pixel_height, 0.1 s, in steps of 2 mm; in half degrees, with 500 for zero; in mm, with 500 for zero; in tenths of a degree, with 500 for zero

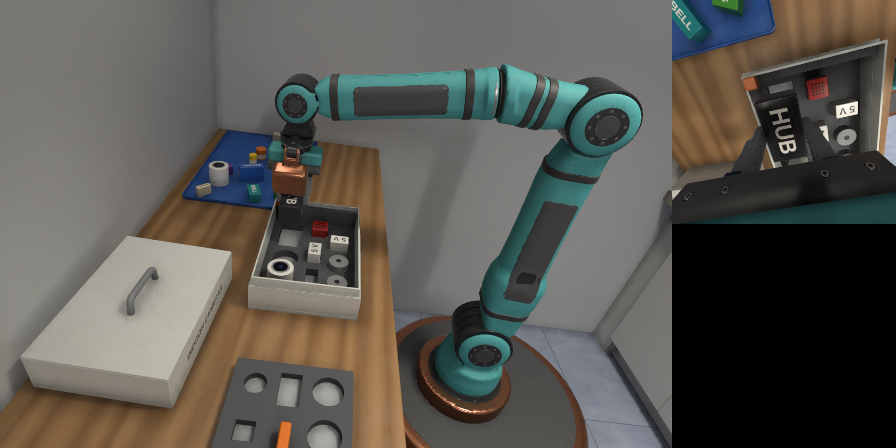R -41 488 823, 0 100 0, 100 0 -4, 49. Base. Camera 1442, 7 55 83, 99 -12 0

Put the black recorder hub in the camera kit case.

R292204465500500500494 B500500500
